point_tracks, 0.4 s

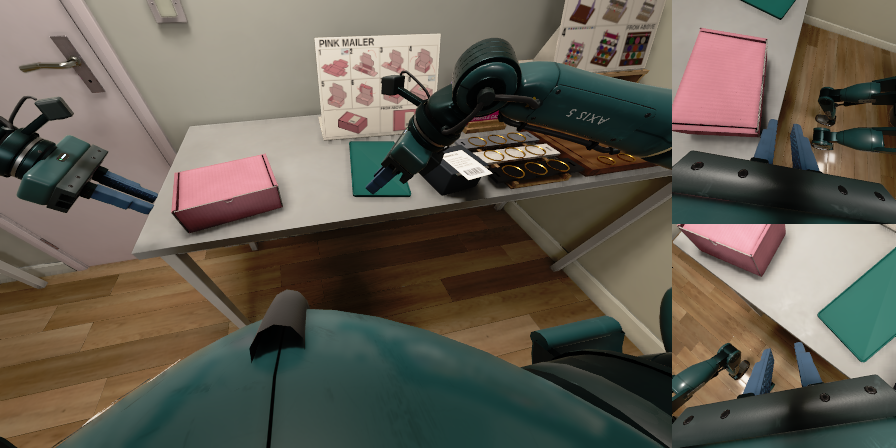R 78 -82 423, -42 39 82, 47 -67 57, 30. L -339 -41 399, 62 38 68, 25 73 -64, 20. Base. Head -10 49. Camera 419, 0 -65 -76
0: (423.9, 134.3, 0.325)
1: (371.4, 187.3, 0.409)
2: (381.3, 172.4, 0.438)
10: (43.0, 162.1, 0.318)
11: (141.4, 208.0, 0.387)
12: (147.9, 193.0, 0.412)
base: (0.000, 0.000, 0.000)
head: (-0.182, 0.863)

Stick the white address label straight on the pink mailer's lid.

0: (458.6, 144.5, 0.372)
1: (395.0, 166.6, 0.462)
2: (409.8, 166.9, 0.486)
10: (43.3, 162.2, 0.318)
11: (141.6, 208.1, 0.387)
12: (148.1, 193.2, 0.412)
